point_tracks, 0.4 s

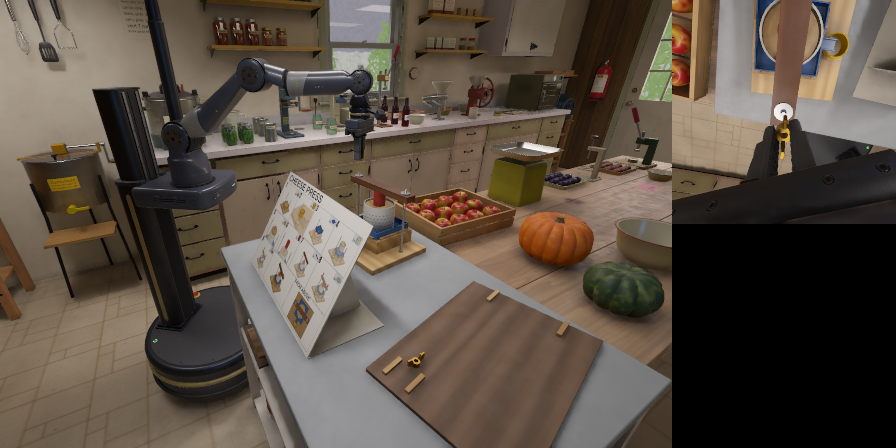R 77 -227 1058, 1 90 44, -53 37 -76, 15. Base. Camera 541, -1 -90 -43
0: (359.1, 116.8, 1.006)
1: (360.7, 153.6, 1.071)
2: (355.7, 155.8, 1.045)
base: (0.000, 0.000, 0.000)

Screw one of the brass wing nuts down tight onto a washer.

0: (358.8, 120.4, 1.011)
1: (360.3, 156.9, 1.075)
2: (356.0, 158.9, 1.051)
